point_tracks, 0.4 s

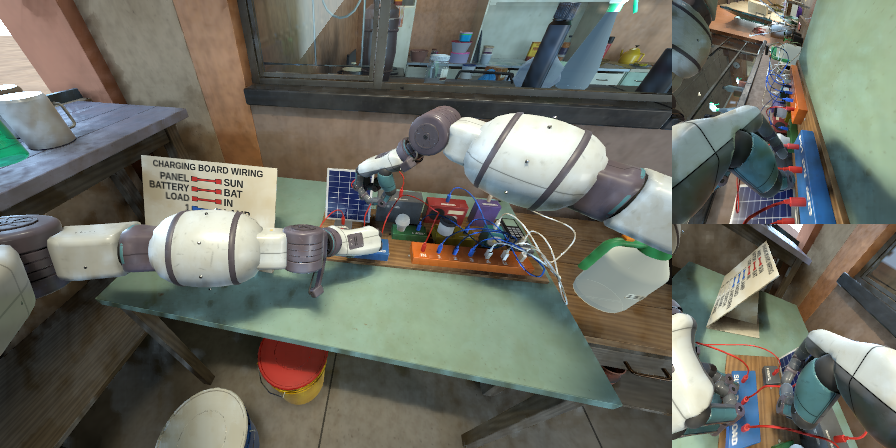R 99 -60 684, 0 76 65, -76 -43 49, 0, tips 24 48 134, 28 64 136, 9 56 80. L 74 50 696, 10 2 99, -98 20 10, 12, tips 21 -35 153, 23 -81 155, 8 -55 93. Base. Camera 585, 0 -75 -66
0: (374.9, 162.2, 0.605)
1: (373.3, 203.0, 0.679)
2: (367.3, 200.3, 0.689)
3: (0.024, 0.048, 0.134)
4: (0.028, 0.064, 0.136)
5: (0.009, 0.056, 0.080)
10: (361.2, 243.1, 0.576)
11: (355.6, 241.5, 0.697)
12: (366.6, 239.3, 0.694)
13: (0.021, -0.035, 0.153)
14: (0.023, -0.081, 0.155)
15: (0.008, -0.055, 0.093)
base: (0.000, 0.000, 0.000)

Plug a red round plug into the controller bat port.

0: (374.9, 160.1, 0.622)
1: (373.3, 199.9, 0.697)
2: (367.5, 197.2, 0.707)
3: (0.024, 0.053, 0.131)
4: (0.029, 0.060, 0.133)
5: (0.009, 0.056, 0.079)
10: (362.6, 252.9, 0.527)
11: (356.4, 249.3, 0.648)
12: (368.2, 247.0, 0.645)
14: (0.023, -0.080, 0.155)
15: (0.008, -0.055, 0.092)
